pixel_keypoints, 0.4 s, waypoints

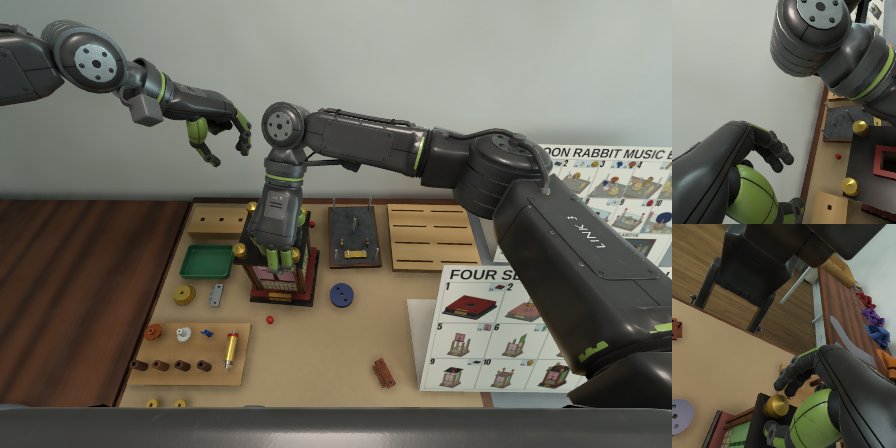R -81 54 529, 0 58 82, -26 79 -56, 34, tips 15 22 124, 24 70 125, 6 72 125, -10 40 66, -21 39 60. L -195 -128 523, 1 56 83, -77 54 -35, 37, tips 15 -21 124, 24 -73 126, 6 -72 125, -10 -41 66, -21 -39 60. Base. Head 0 55. Camera 680, 0 -57 -82

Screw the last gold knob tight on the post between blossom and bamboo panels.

R446485501461527498452560505t500502500i500500500m500499500r500499499l500500500 L367300500378404500407383500t500500500i500500500m499499500r500500500l500500500 B500500500 E499499
